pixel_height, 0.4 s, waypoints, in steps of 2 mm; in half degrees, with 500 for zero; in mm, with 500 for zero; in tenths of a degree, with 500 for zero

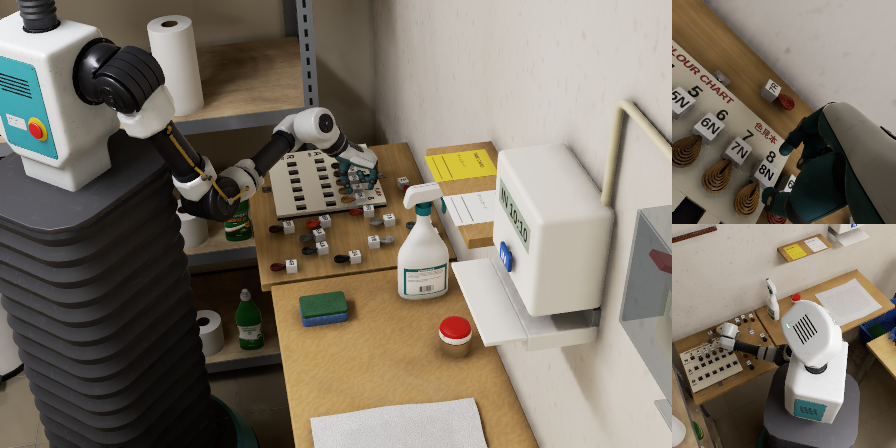R -1 1217 1852, 0 100 -2, 96 1 29, 22, tips 15 21 124, 15 73 125, 6 43 74, -10 40 65, -21 39 59. Base. Camera 2092, -3 58 81, 100 5 0

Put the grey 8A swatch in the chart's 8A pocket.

R363198438500565498499t500500500i500500500m500500499r500500500l500500499 B500500500
